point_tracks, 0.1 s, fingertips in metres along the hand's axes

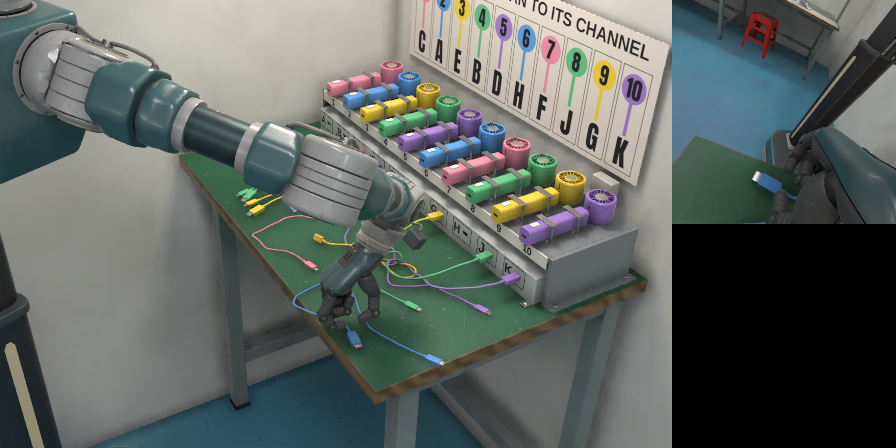R 26 168 1327, 10 92 38, -93 22 -29, 11, tips 18 28 106, 18 66 108, 6 43 75, -10 40 67, -21 39 59. Base. Camera 892, 0 -83 -55
0: (343.7, 259.8, 1.280)
1: (359.6, 323.5, 1.331)
2: (342.1, 328.4, 1.322)
3 thumb: (0.018, 0.028, 0.106)
4 index: (0.018, 0.066, 0.108)
5 middle: (0.006, 0.043, 0.075)
6 ring: (-0.010, 0.040, 0.067)
7 little: (-0.021, 0.039, 0.059)
base: (0.000, 0.000, 0.000)

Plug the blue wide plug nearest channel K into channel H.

0: (345.5, 269.8, 1.290)
1: (360.2, 333.2, 1.339)
2: (342.5, 337.7, 1.331)
base: (0.000, 0.000, -0.001)
